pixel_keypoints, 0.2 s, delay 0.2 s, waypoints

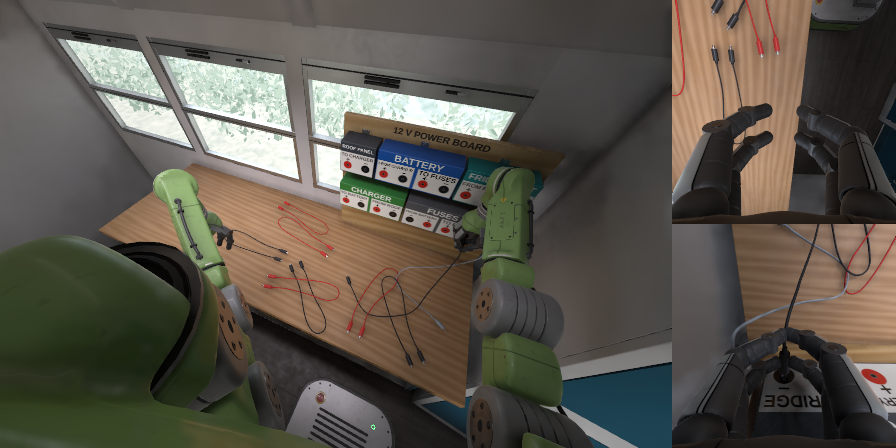R 410 65 737, 1 62 78, -93 -28 23, 0, tips 18 -2 147, 18 7 148, -18 11 145, -18 -11 145. L -364 80 715, 0 64 76, -38 71 -60, 26, tips 18 21 147, 18 -21 147, -18 -21 147, -18 21 147. Base. Camera 820, 0 -65 -76

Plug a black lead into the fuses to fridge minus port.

R644489506629527505623524505t500541465i500447445m500449454r500551454 L366500500379544504387530496t500499500i500500500m500500500r500500500 B500500500
